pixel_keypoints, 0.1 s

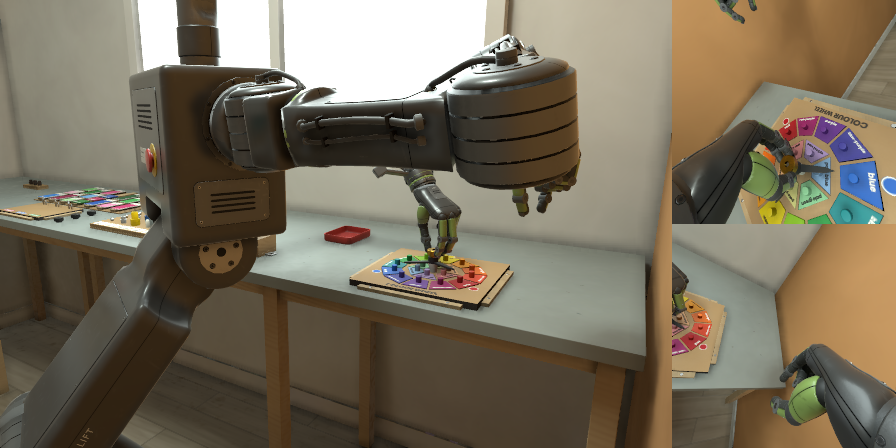R 297 -28 754, 1 97 24, 87 -13 48, 13, tips 15 27 124, 15 67 125, 7 44 74, -10 40 66, -22 39 60. L 214 54 1089, 1 97 24, -57 -19 80, 19, tips 14 -29 124, 24 -64 125, 6 -63 125, -10 -42 56, -22 -41 51. Base. Camera 372, 0 -97 -23

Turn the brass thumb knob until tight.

R701352501688474502701471499t500500500i500500500m500500500r500500500l500500500 L599455500594534495598538503t504470488i497516494m499514494r500500500l501501500 B500500500
